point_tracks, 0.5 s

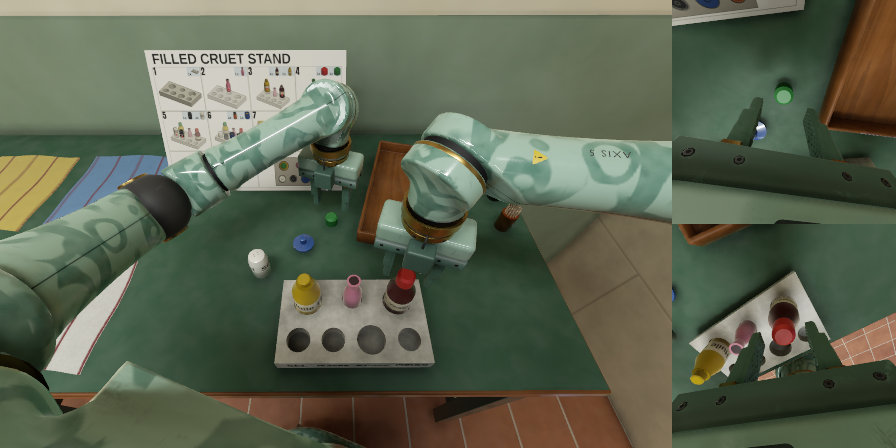R 108 72 443, 0 62 79, 95 25 -19, 50. L -10 -48 618, 0 62 79, 95 25 -19, 49. Base. Head 19 52. Camera 1332, 0 -62 -79
0: (427.3, 221.1, 0.349)
1: (384.5, 264.6, 0.450)
2: (430.9, 277.9, 0.437)
10: (329.7, 153.8, 0.523)
11: (346.3, 204.1, 0.611)
12: (314.7, 196.2, 0.625)
base: (0.000, 0.000, 0.000)
head: (0.334, 0.906)

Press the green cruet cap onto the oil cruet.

0: (490.1, 202.4, 0.321)
1: (427.1, 252.5, 0.423)
2: (482.9, 267.6, 0.408)
10: (329.7, 153.9, 0.523)
11: (346.3, 204.1, 0.611)
12: (314.8, 196.2, 0.625)
